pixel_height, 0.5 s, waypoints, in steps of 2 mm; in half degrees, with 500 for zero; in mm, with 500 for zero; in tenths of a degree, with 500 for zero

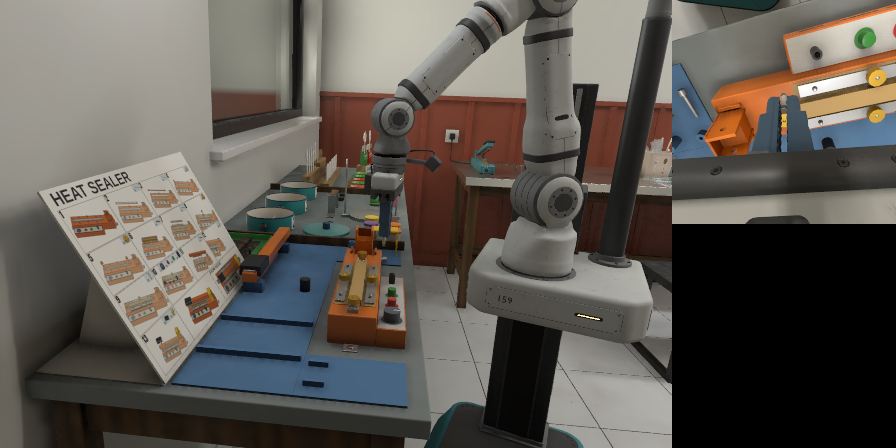R 108 270 933, -1 100 0, -27 0 -96, 5. Base. Camera 1201, 1 27 96, 100 -3 0

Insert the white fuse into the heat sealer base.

R392254447499482500501 B500500500
